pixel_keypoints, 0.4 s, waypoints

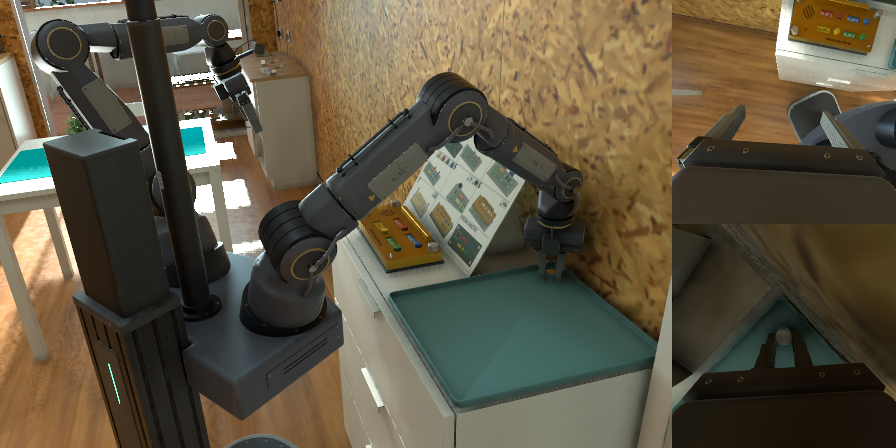R 453 103 1259, 13 84 53, 90 13 -42, 22. L -200 -245 1418, 35 80 49, 31 39 -87, 110. Base. Camera 1493, -7 -90 -43

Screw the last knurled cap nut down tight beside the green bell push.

R716483491706555487715556496 L394276500 B500500501
